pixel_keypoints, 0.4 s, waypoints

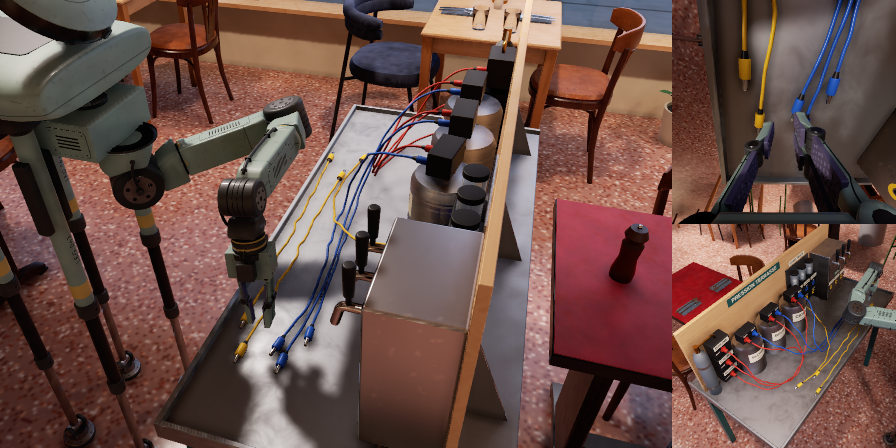R -148 175 1132, 7 90 43, 99 0 -16, 25. Base. Camera 922, 0 -79 -62

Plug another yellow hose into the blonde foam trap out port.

R395568487390647489411653484 B500500500
